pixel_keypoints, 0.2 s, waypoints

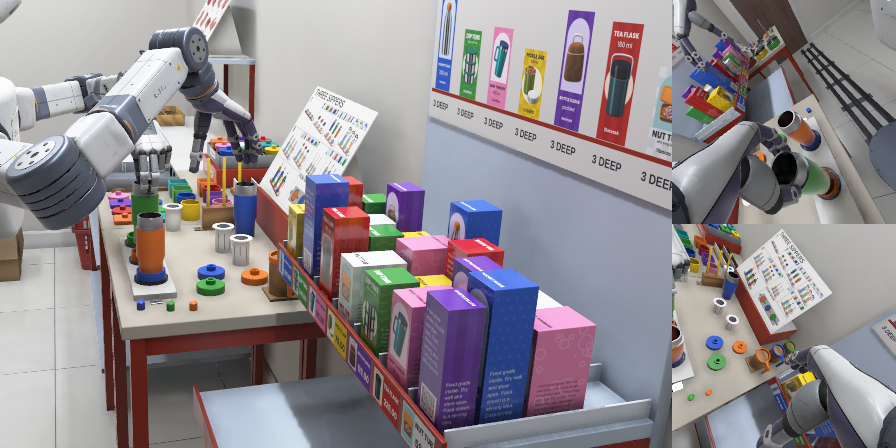R -204 -110 1364, -5 95 30, 59 -21 78, 96, tips 15 -12 123, 21 106 124, 4 106 125, -13 107 122, -28 104 102. L -412 -84 1678, -5 95 30, -48 -29 83, 43, tips 16 -18 124, 24 -75 125, 6 -76 125, -10 -42 56, -22 -42 51. Base. Camera 1471, 5 -95 -29

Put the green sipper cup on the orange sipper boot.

R383302500t500500500i500500500m500500500r500500500l500500500 L307363501305441497311450504t503471493i498515497m500514496r500500500l501501501 B500500500
